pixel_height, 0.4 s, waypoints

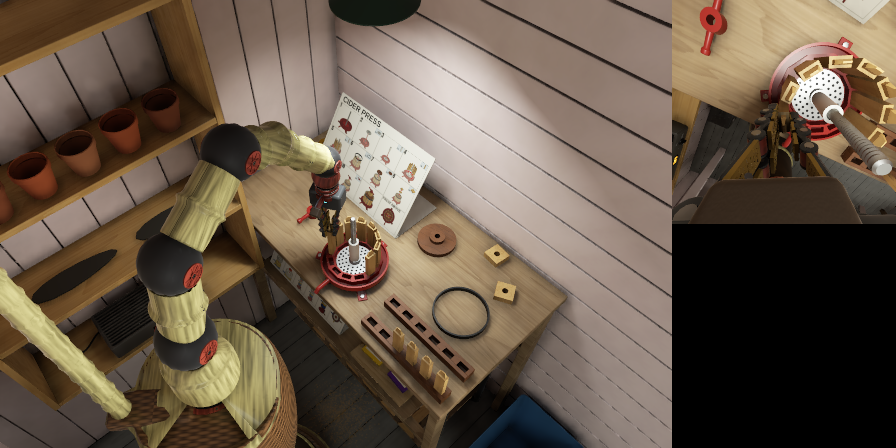R -80 1280 971, -1 100 -1, 94 0 -34, 13. Base. Camera 1442, -4 79 61, 100 5 0

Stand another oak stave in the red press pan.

R330230151500500500487
